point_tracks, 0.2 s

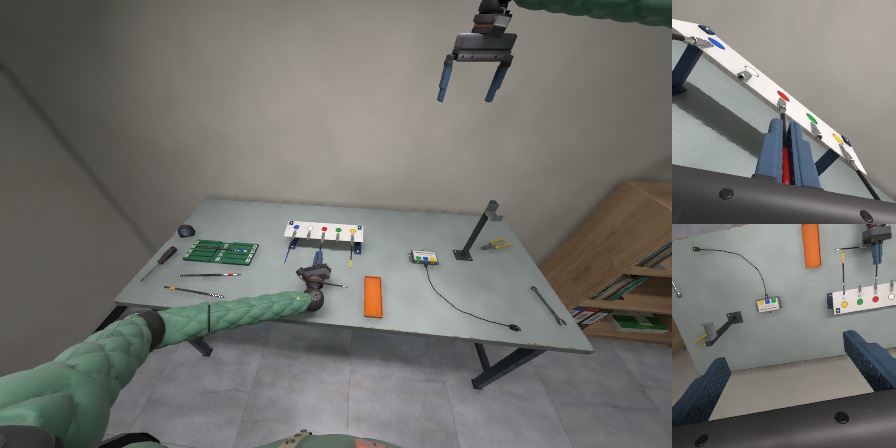R 328 -323 566, 0 74 67, -100 -3 3, 110. L -75 133 987, 7 -73 68, 89 -26 -36, 5. Camera 880, 0 -74 -67
0: (485.8, 32.9, 0.486)
1: (490.9, 95.4, 0.564)
2: (438.5, 95.0, 0.568)
10: (314.6, 277.5, 0.905)
11: (320.6, 252.5, 0.982)
12: (315.6, 253.8, 0.992)

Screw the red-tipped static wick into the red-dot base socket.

0: (485.8, 32.9, 0.486)
1: (490.8, 95.4, 0.564)
2: (438.4, 94.9, 0.568)
10: (313.4, 277.5, 0.906)
11: (320.5, 253.5, 0.987)
12: (315.9, 252.9, 0.987)
